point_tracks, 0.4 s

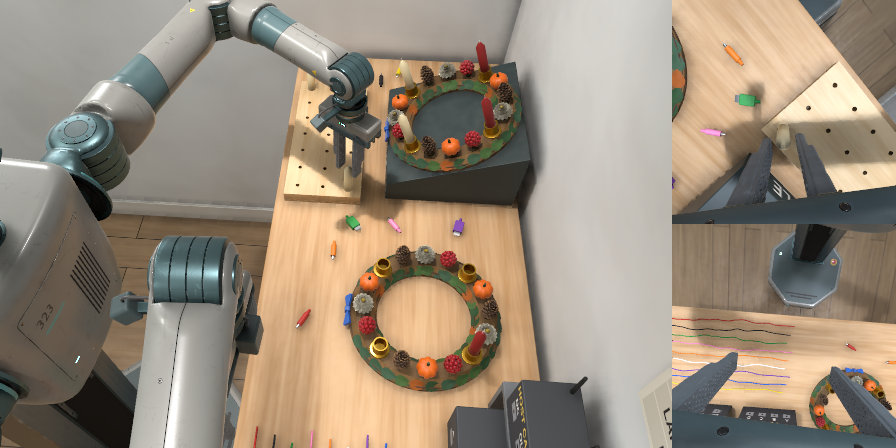R -126 195 735, 0 57 82, 14 -81 57, 128. L 28 -130 1293, 0 57 82, -79 -50 35, 33. Base. Camera 1091, -1 -57 -82
0: (221.0, 336.9, 0.637)
1: (222.0, 434.6, 0.693)
2: (249.6, 322.8, 0.777)
10: (348.4, 127.5, 1.195)
11: (338.2, 159.8, 1.302)
12: (357.0, 170.8, 1.284)
base: (0.000, 0.000, 0.000)

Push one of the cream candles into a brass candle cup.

0: (221.6, 336.7, 0.637)
1: (222.5, 434.3, 0.693)
2: (250.1, 322.5, 0.777)
10: (348.1, 139.0, 1.223)
11: (338.3, 169.7, 1.331)
12: (356.7, 180.5, 1.312)
